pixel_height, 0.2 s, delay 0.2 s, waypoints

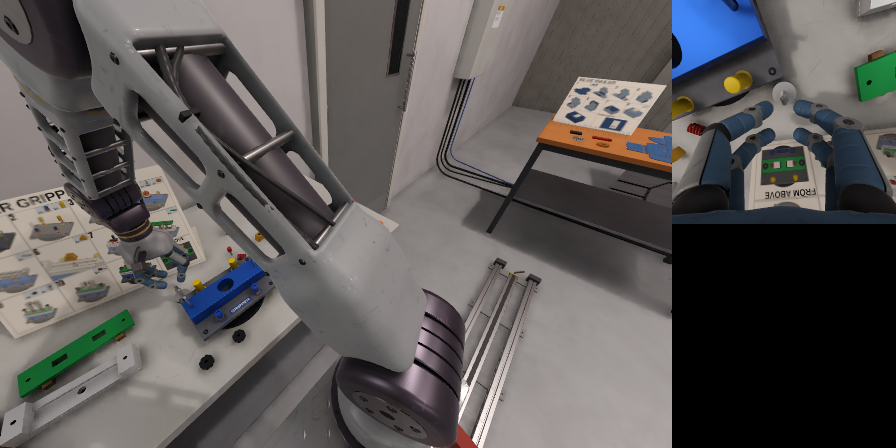R -419 487 353, 0 100 0, -89 0 -46, 22, tips 18 -19 146, 18 19 147, -18 19 146, -18 -19 147. Base. Camera 564, 0 66 75, 100 0 0

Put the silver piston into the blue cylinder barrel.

R176282042499500500501t500500500i500500500m500500500r500500500 B500501500
